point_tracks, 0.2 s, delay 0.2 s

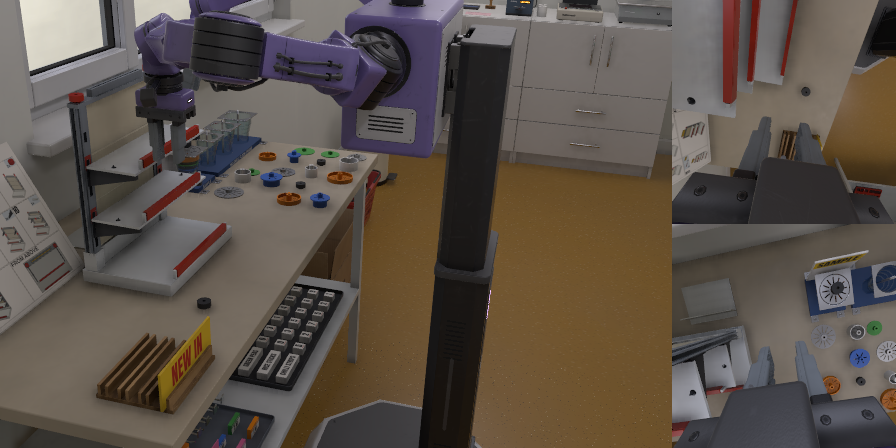R -351 -331 1794, -31 83 47, 27 -40 88, 27. L -309 -128 1383, -3 91 42, 96 14 -24, 30. Base. Camera 1521, 3 -91 -41
0: (200.2, 37.8, 1.738)
1: (184.5, 87.3, 1.774)
2: (193.3, 82.7, 1.815)
10: (163.6, 89.9, 1.333)
11: (180.2, 155.3, 1.377)
12: (155.5, 151.9, 1.389)
base: (0.000, 0.000, 0.000)

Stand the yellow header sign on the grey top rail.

0: (200.3, 37.7, 1.738)
1: (184.6, 87.2, 1.774)
2: (193.4, 82.6, 1.815)
10: (154.1, 141.6, 1.278)
11: (171.7, 208.1, 1.321)
12: (146.1, 204.3, 1.333)
